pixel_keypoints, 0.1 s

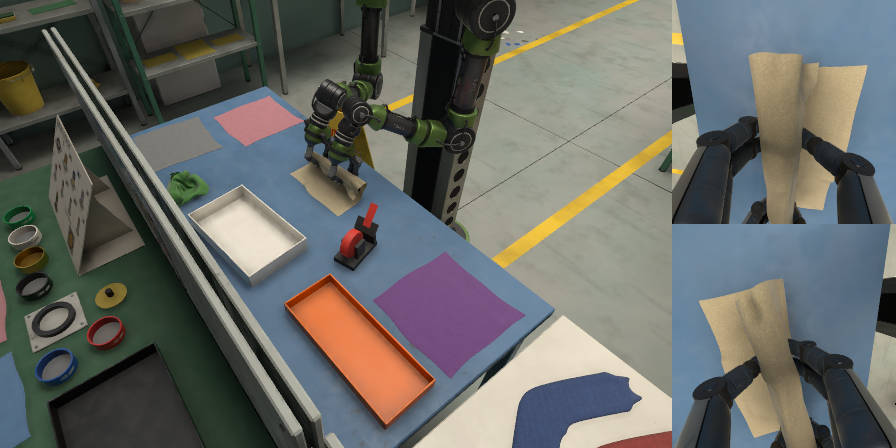R -47 -218 1443, 11 64 76, 82 -48 29, 13, tips 0 -21 146, 12 8 148, -12 10 146. L 29 -148 1373, 11 64 76, -79 52 -33, 19, tips 0 19 144, 12 -18 146, -12 -17 146. Base. Camera 944, -3 -69 -72

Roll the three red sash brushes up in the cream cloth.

R477367498483407504488403500t500511496i500490496m500494498 L500393499505435505511429500t500494498i500505498m500504499 B500500500
